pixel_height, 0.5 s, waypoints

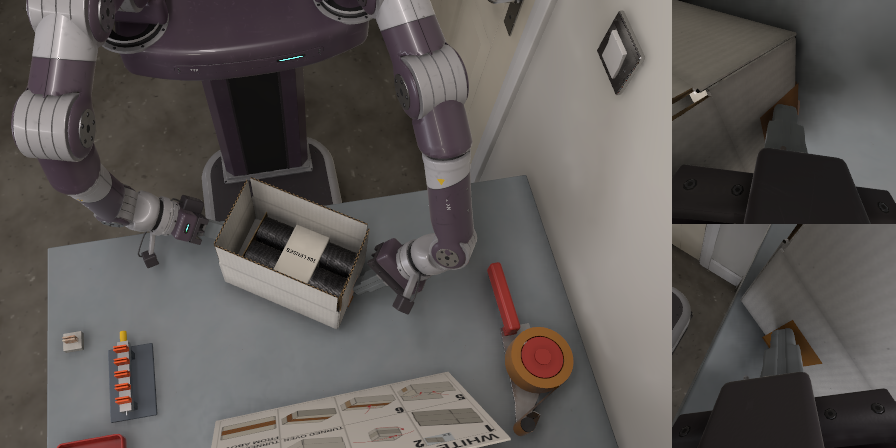R -181 1159 514, 82 58 2, 47 -64 -61, 0. L 62 1158 413, -62 78 -4, 69 52 -50, 0. Base. Camera 1205, 1 91 42, 100 -1 0

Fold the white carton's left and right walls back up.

R220231063513515493515 L368285079502501503500
